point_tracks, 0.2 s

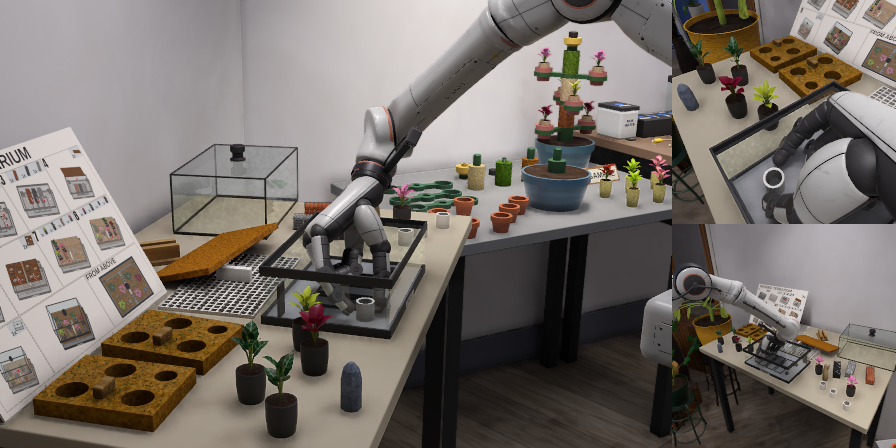R 38 111 1289, 28 93 -23, -93 19 -32, 13, tips 21 39 177, 30 95 178, 8 52 100, -13 48 93, -28 48 86. Base. Camera 526, 0 -95 -30
0: (338.2, 222.3, 1.317)
1: (370.7, 295.2, 1.294)
2: (350.5, 300.1, 1.283)
3: (0.021, 0.039, 0.177)
4: (0.030, 0.095, 0.178)
5: (0.008, 0.052, 0.100)
6: (-0.013, 0.048, 0.093)
7: (-0.028, 0.048, 0.086)
base: (0.000, 0.000, 0.000)

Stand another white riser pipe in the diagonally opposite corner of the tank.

0: (338.1, 206.0, 1.309)
1: (370.8, 279.1, 1.286)
2: (350.4, 283.9, 1.276)
3: (0.021, 0.040, 0.177)
6: (-0.014, 0.048, 0.093)
7: (-0.027, 0.049, 0.086)
